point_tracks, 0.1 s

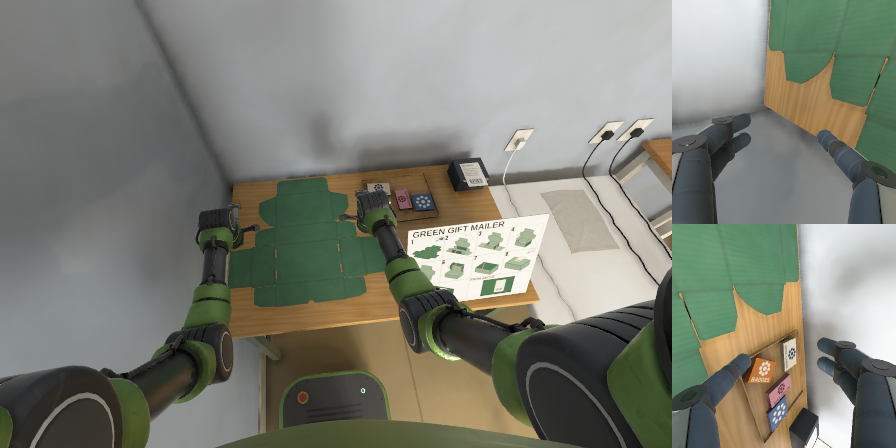R 86 -57 1060, -7 -33 94, -6 -94 -33, 73, tips 0 -46 146, 12 44 147, -12 44 147. L -325 -9 1031, -13 -33 94, 10 94 34, 73, tips 0 46 146, 12 -44 147, -12 -44 147. Base. Camera 1023, 0 -51 -86
0: (366.1, 217.4, 0.947)
1: (360.6, 219.2, 1.076)
2: (359.8, 193.3, 1.045)
3: (0.000, -0.046, 0.146)
4: (0.012, 0.044, 0.147)
5: (-0.012, 0.044, 0.147)
10: (230.5, 233.0, 0.919)
11: (240.3, 233.0, 1.047)
12: (234.4, 207.0, 1.015)
13: (0.000, 0.046, 0.146)
14: (0.012, -0.044, 0.147)
15: (-0.012, -0.044, 0.147)
base: (0.000, 0.000, 0.000)

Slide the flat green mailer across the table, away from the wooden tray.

0: (365.5, 219.5, 0.958)
1: (360.2, 221.1, 1.087)
2: (359.4, 195.5, 1.056)
4: (0.012, 0.045, 0.147)
5: (-0.012, 0.045, 0.147)
10: (231.7, 234.6, 0.932)
11: (241.3, 234.5, 1.060)
12: (235.5, 208.8, 1.029)
13: (0.000, 0.045, 0.146)
